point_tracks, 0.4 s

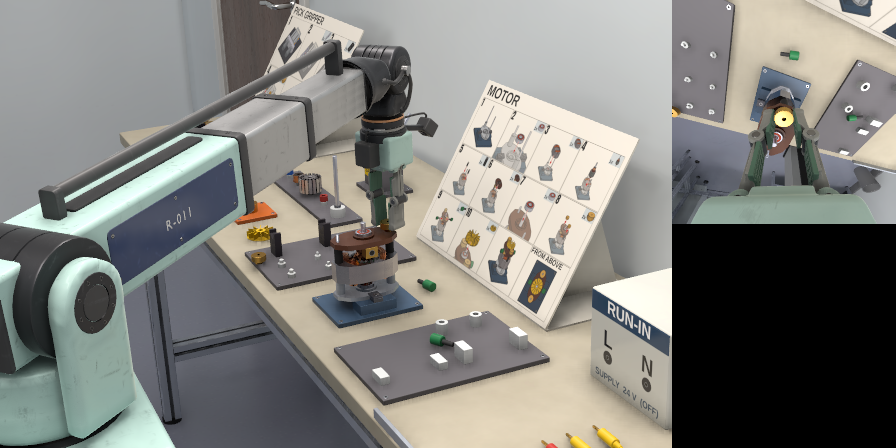R 78 -11 1696, 6 93 36, 70 21 -69, 23. Base. Camera 729, -6 -93 -36
0: (382.9, 139.7, 1.653)
1: (376.4, 212.7, 1.711)
2: (397.2, 218.7, 1.681)
base: (0.000, 0.000, 0.000)

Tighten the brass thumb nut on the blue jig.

0: (383.0, 139.6, 1.654)
1: (385.3, 213.4, 1.705)
2: (388.2, 217.9, 1.686)
